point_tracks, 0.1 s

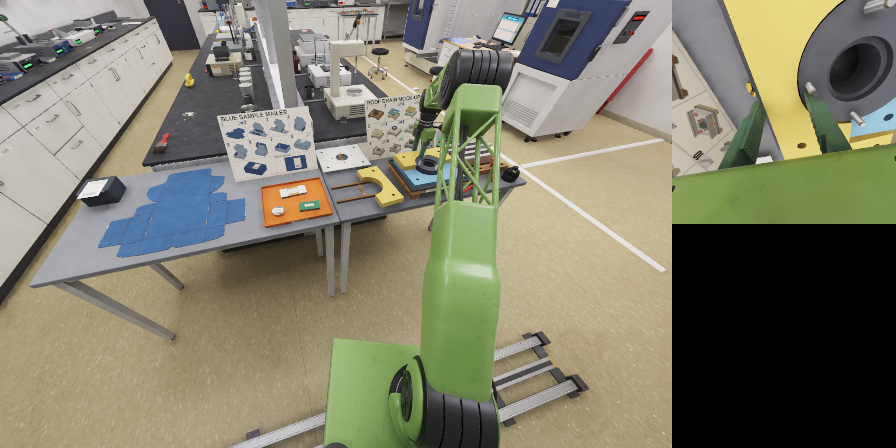R 408 -352 1121, 1 69 72, 30 69 -66, 51. Base. Head 5 49. Camera 704, 0 -66 -75
0: (423.1, 128.7, 1.034)
1: (412.8, 149.3, 1.145)
2: (420.5, 156.1, 1.097)
base: (0.000, 0.000, 0.000)
head: (0.091, 0.850)

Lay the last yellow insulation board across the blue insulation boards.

0: (424.0, 125.4, 1.022)
1: (413.5, 146.5, 1.132)
2: (421.4, 153.3, 1.085)
